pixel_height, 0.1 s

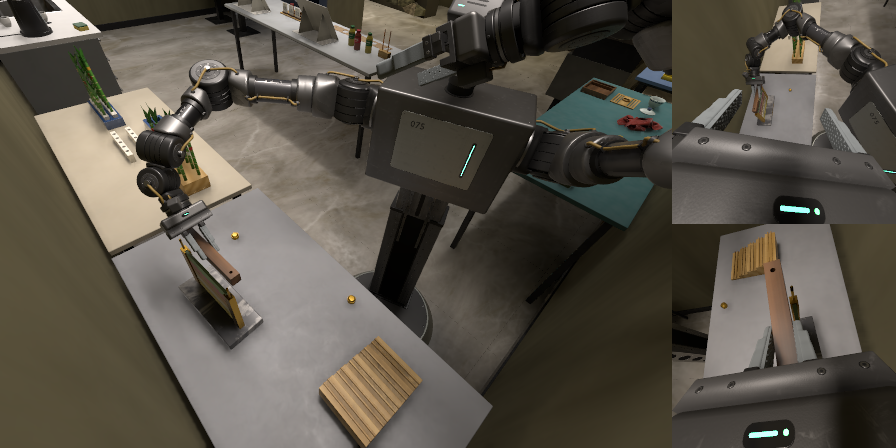R -288 664 493, 55 67 -51, -68 0 -74, 26. L 119 194 489, -70 57 44, 68 33 65, 110. Base. Camera 944, 4 74 67, 100 -6 0

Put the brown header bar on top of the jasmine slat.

R207251276500500500475 L407073750 B500500500
